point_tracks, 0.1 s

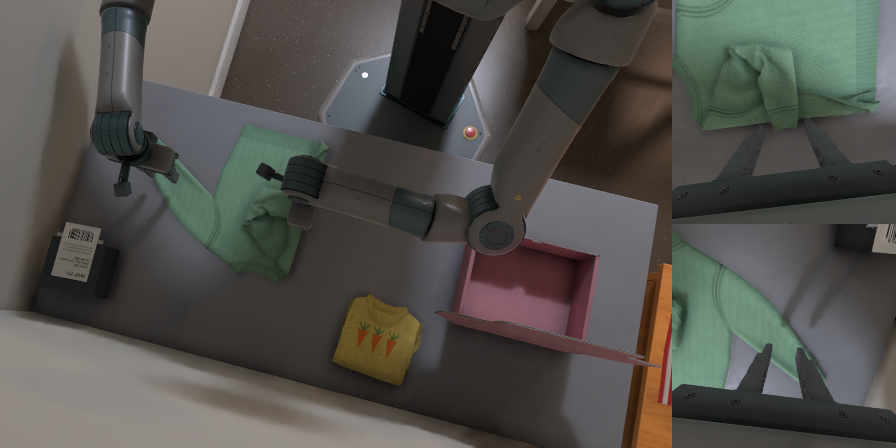R -377 -109 1231, 0 18 98, -97 -25 5, 40. L -55 -29 1235, 0 18 98, 26 -95 18, 68. Base. Camera 1245, 0 -18 -98
0: (143.4, 156.7, 1.113)
1: (175.2, 176.5, 1.229)
2: (148.9, 169.6, 1.232)
10: (307.1, 197.0, 1.117)
11: (315.0, 190.6, 1.243)
12: (304.3, 228.8, 1.227)
base: (0.000, 0.000, 0.000)

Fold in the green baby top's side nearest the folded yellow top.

0: (141.7, 159.6, 1.114)
1: (173.3, 179.3, 1.230)
2: (147.0, 172.4, 1.233)
10: (307.1, 197.2, 1.120)
11: (315.0, 190.9, 1.246)
12: (304.2, 229.0, 1.230)
